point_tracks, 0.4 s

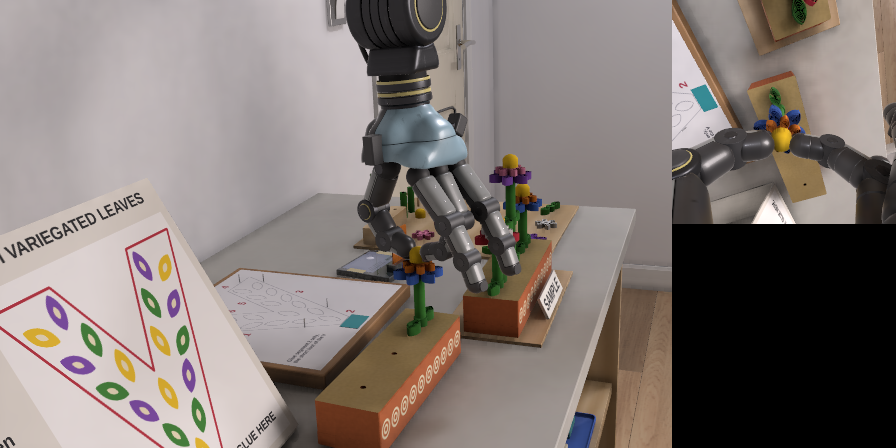R 96 38 909, 12 96 25, 68 11 -73, 13, tips 0 -21 157, 30 102 172, 0 15 159, -30 103 172. Camera 442, -7 -95 -29
0: (409.0, 153.1, 0.880)
1: (408.0, 253.7, 0.921)
2: (429.5, 257.6, 0.898)
3: (0.000, -0.021, 0.157)
4: (0.030, 0.102, 0.172)
5: (0.000, 0.015, 0.159)
6: (-0.030, 0.103, 0.172)

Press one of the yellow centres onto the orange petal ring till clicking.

0: (409.1, 163.9, 0.883)
1: (412.2, 264.4, 0.921)
2: (425.6, 267.0, 0.906)
3: (0.000, -0.006, 0.149)
4: (0.030, 0.096, 0.175)
5: (0.000, -0.010, 0.143)
6: (-0.030, 0.097, 0.175)
